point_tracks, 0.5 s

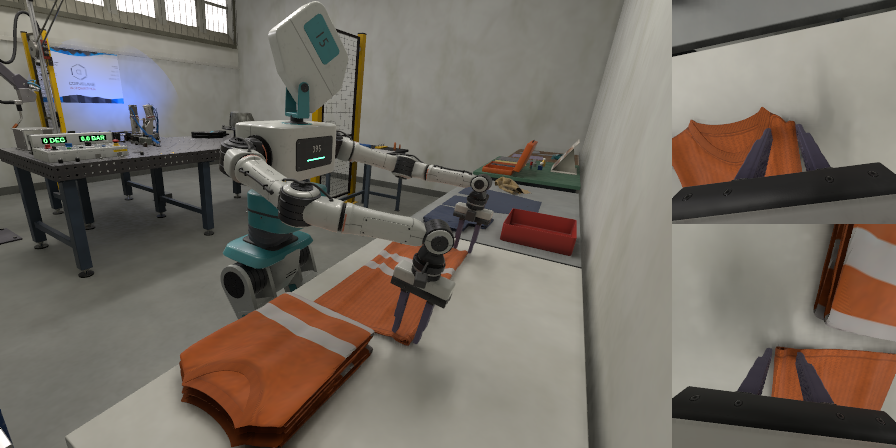R 170 258 840, -16 90 41, -82 -35 45, 44. L 493 91 1356, -12 92 37, 83 30 -47, 44. Base. Camera 1349, 5 -94 -34
0: (419.0, 289.7, 0.790)
1: (418.4, 337.3, 0.825)
2: (394.0, 324.2, 0.854)
10: (470.4, 217.7, 1.312)
11: (470.5, 249.1, 1.341)
12: (454.0, 243.6, 1.371)
base: (0.000, 0.000, 0.000)

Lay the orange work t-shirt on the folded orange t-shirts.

0: (419.7, 286.0, 0.787)
1: (420.4, 334.7, 0.820)
2: (394.3, 321.0, 0.851)
10: (471.2, 215.4, 1.307)
11: (471.9, 247.2, 1.336)
12: (454.2, 241.4, 1.368)
